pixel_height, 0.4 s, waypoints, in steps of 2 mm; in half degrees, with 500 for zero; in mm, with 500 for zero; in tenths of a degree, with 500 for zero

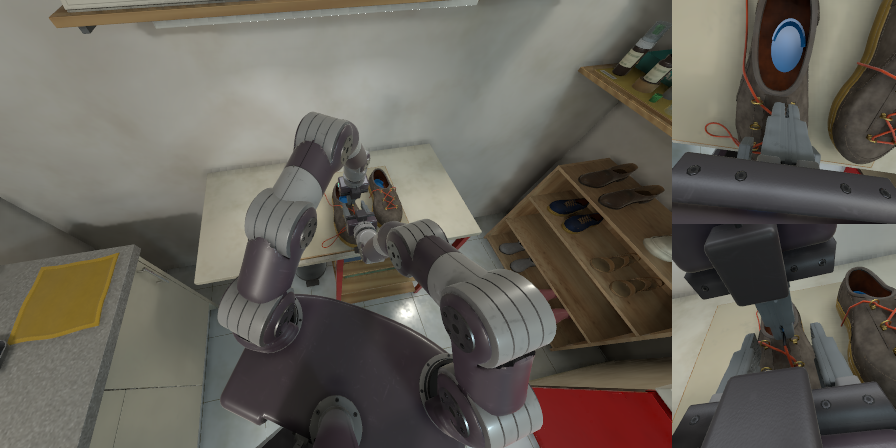R 64 704 519, -19 29 94, 98 1 20, 56. L 55 709 555, -2 99 12, 98 -1 20, 2. Base. Camera 1748, 0 84 54, 100 0 0

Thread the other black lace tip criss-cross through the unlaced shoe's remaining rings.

R353204522500500500500 L350199520499500500498 B500500500
